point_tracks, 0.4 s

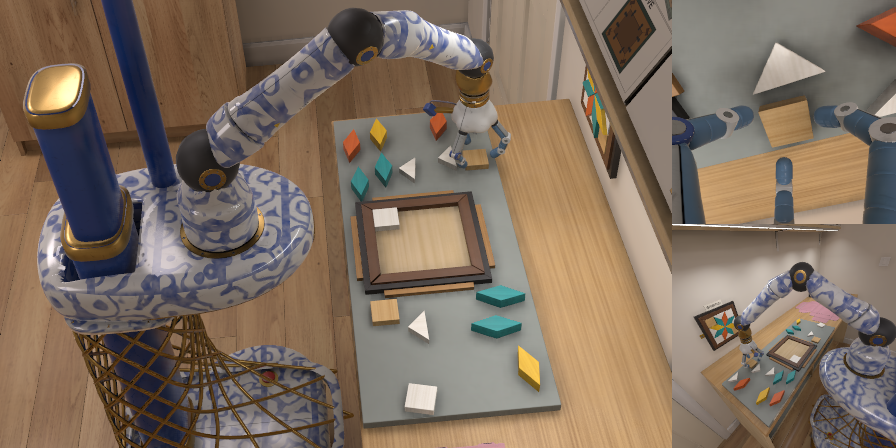R 291 -150 2062, 11 66 74, 65 -61 45, 62, tips 0 -39 142, 34 20 141, -34 20 141. Base. Camera 2230, -7 -70 -71
0: (473.4, 108.6, 1.974)
1: (462.0, 162.9, 2.044)
2: (485.1, 140.2, 2.081)
3: (0.000, -0.039, 0.142)
4: (0.034, 0.020, 0.141)
5: (-0.034, 0.020, 0.141)
base: (0.000, 0.000, 0.000)

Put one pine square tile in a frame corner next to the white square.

0: (472.9, 112.4, 1.980)
1: (461.3, 166.4, 2.051)
2: (485.0, 143.9, 2.087)
3: (0.000, -0.040, 0.142)
4: (0.034, 0.020, 0.142)
